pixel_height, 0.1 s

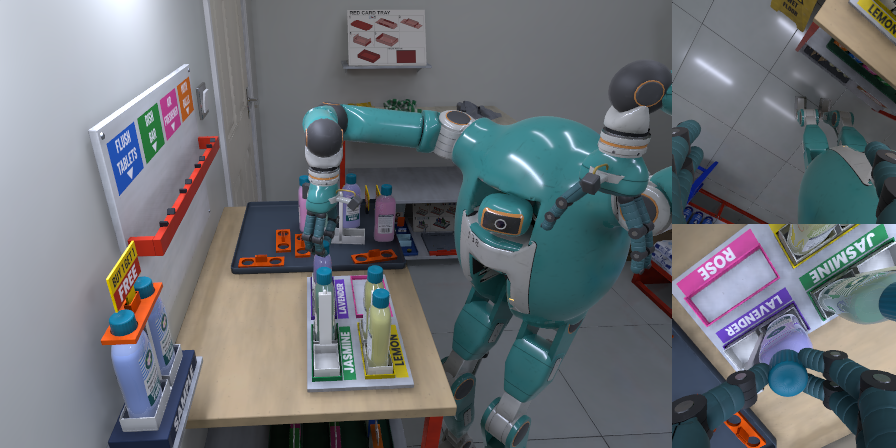R -27 496 826, -2 100 -1, -44 -2 -90, 20, tips 0 -18 144, 12 19 146, -12 19 146. L 404 360 615, 0 100 0, -58 0 81, 126, tips 0 75 145, 12 -74 147, -12 -74 147. Base. Camera 676, 0 47 88, 100 0 0

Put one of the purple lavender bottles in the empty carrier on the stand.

R322244179500500500501t500499500i500501500m500501500 L591239316 B500500500
